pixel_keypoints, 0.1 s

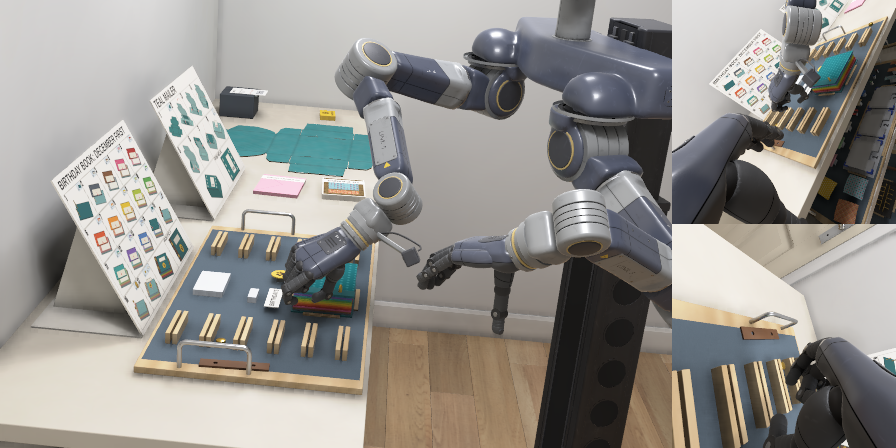R -58 132 1634, -40 78 49, -74 3 -67, 20, tips 17 22 106, 17 70 108, 6 44 75, -10 40 66, -21 38 60. L 184 110 1389, -25 83 49, 68 51 -52, 96, tips 15 12 123, 21 -106 124, 4 -106 125, -13 -107 122, -28 -104 102. Base. Camera 763, 7 -94 -34

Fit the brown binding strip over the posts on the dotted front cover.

R496554476469631475454637475t500503499i500497499m500500500r500500500l500501500 L657510500 B500500500
